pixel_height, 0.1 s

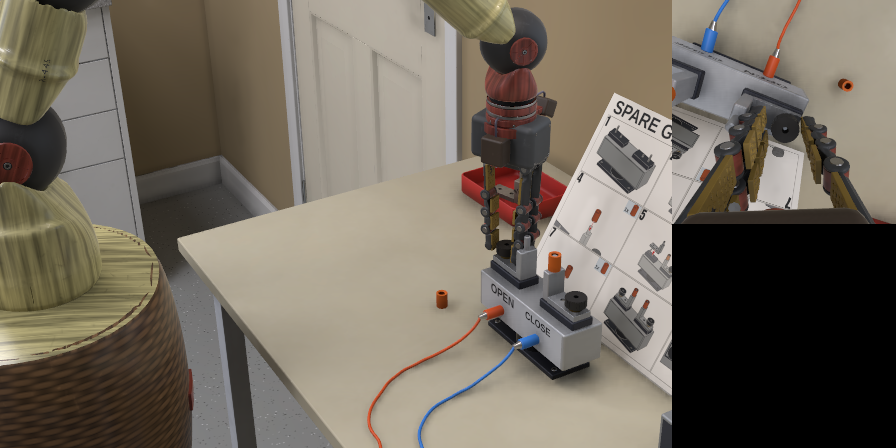R 190 742 1314, -1 100 0, -78 -1 63, 34. Base. Camera 871, -3 47 88, 100 5 0

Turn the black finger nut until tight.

R506237129500443500506 B500500500
